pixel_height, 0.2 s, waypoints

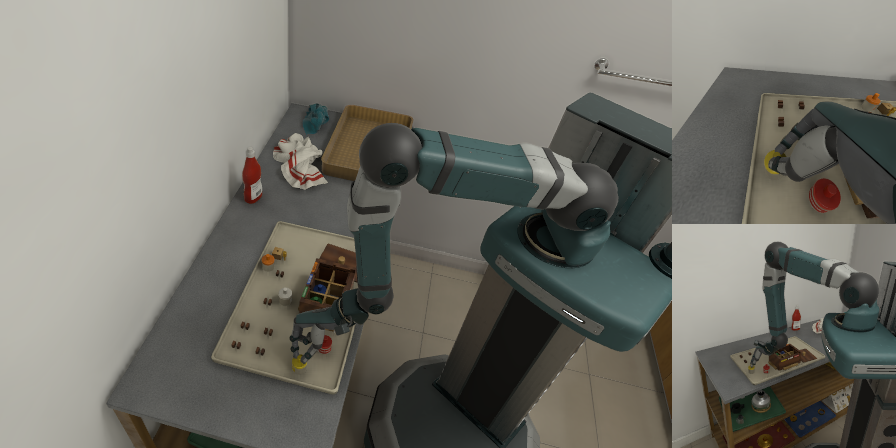R -17 989 574, -24 85 -47, -80 10 60, 0, tips 15 36 124, 16 57 125, 7 44 67. Base. Camera 1047, 4 70 71, 100 -6 0

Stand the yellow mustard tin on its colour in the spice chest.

R299353062500500500501t501511496i502490497m500500498 B500500500
